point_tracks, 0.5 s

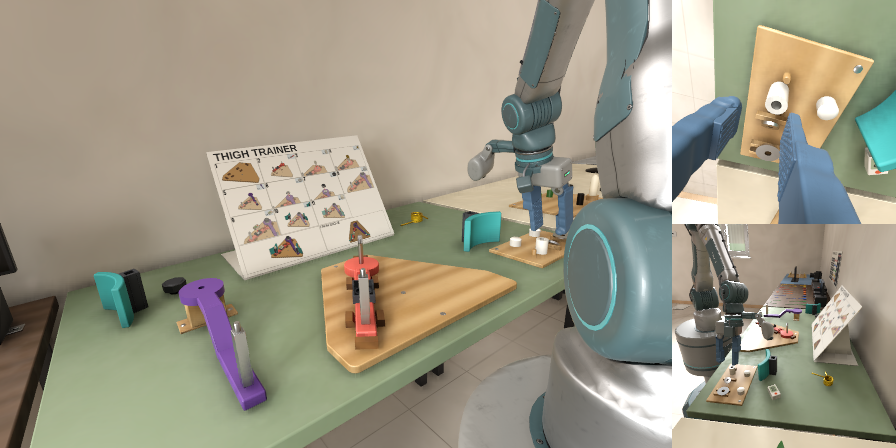R 437 -1 747, 32 85 43, -52 -22 83, 40. Base. Camera 321, -7 -95 -29
0: (534.4, 171.6, 0.696)
1: (552.9, 225.6, 0.722)
2: (525.0, 219.4, 0.772)
base: (0.000, 0.000, 0.000)

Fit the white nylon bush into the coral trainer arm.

0: (531.3, 190.9, 0.708)
1: (547.7, 242.9, 0.737)
2: (524.1, 236.7, 0.780)
